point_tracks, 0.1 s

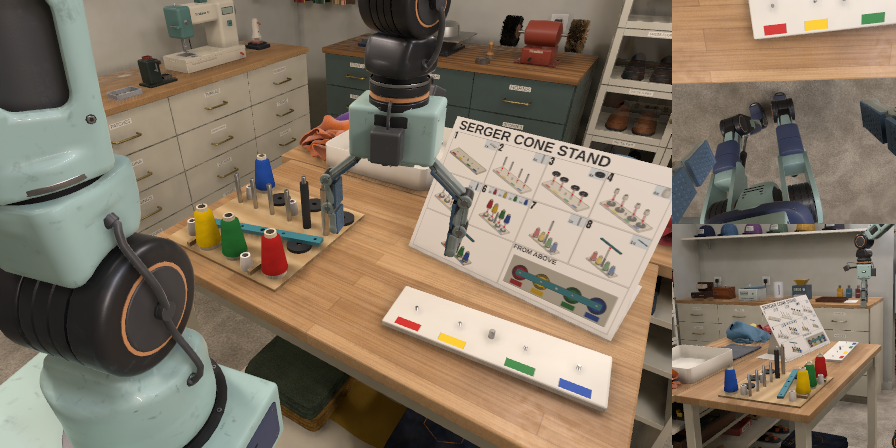R 72 20 577, 2 84 54, 93 18 -32, 138. Base. Camera 597, -3 -84 -54
0: (395.0, 152.8, 0.512)
1: (333.7, 227.4, 0.603)
2: (452.6, 251.0, 0.552)
base: (0.000, 0.000, 0.000)

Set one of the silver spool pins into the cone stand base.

0: (394.4, 152.5, 0.513)
1: (333.4, 227.2, 0.603)
2: (452.1, 250.6, 0.553)
base: (0.015, 0.029, -0.042)
